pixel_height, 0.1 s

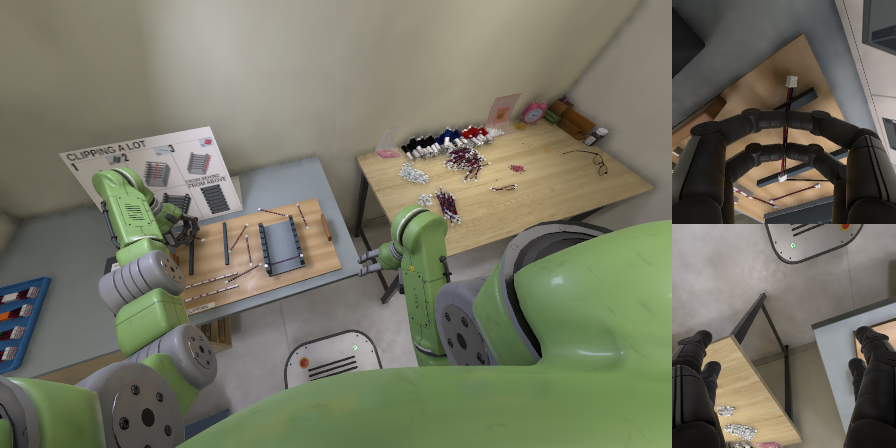R 149 595 227, 1 100 10, -100 0 3, 126, tips 18 -79 144, 18 78 144, -18 78 144, -18 -78 144. L -495 666 364, 15 99 -4, 28 -1 96, 0, tips 18 7 129, 18 -5 129, -18 -6 129, -18 8 131. Base. Camera 708, 0 85 53, 100 0 0

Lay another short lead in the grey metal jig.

R388267113500500500500t500500500i500500500m500500500r500500500 L203238047499498500500t500499500i500503499m500504499r500494496
